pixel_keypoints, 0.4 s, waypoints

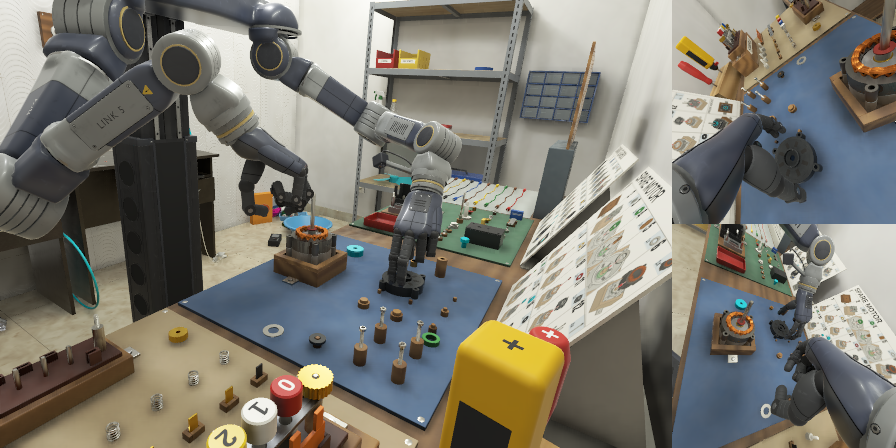R -89 -8 575, -7 95 31, 92 -6 38, 12, tips 17 27 106, 17 66 108, 6 43 74, -10 40 66, -21 39 59. L 126 76 710, -4 92 38, 39 -34 86, 90, tips 15 6 124, 23 -99 125, 6 -100 125, -10 -41 66, -21 -39 60. Base. Camera 332, 6 -95 -32

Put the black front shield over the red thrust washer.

R442369500429491499451489502t500500500i500500500m500500500r500500500l500501500 L573490512572560508558598516t500500501i500500500m500500500r500500500l500500500 B500500500
